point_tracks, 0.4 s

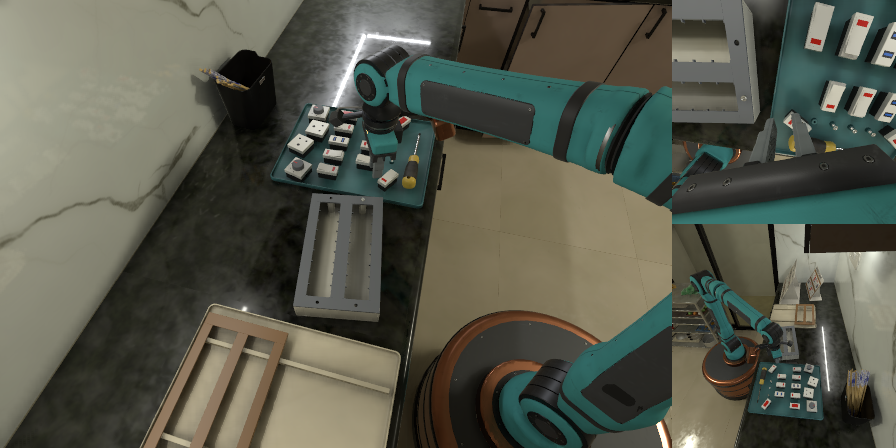R 89 -125 816, 3 58 82, -15 -81 57, 22. Base. Camera 692, -3 -57 -82
0: (378.8, 123.5, 0.718)
1: (377.0, 173.5, 0.804)
2: (373.0, 159.9, 0.828)
base: (0.000, 0.000, 0.000)

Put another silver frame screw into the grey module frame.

0: (386.9, 112.2, 0.735)
1: (389.7, 159.6, 0.826)
2: (374.6, 151.3, 0.842)
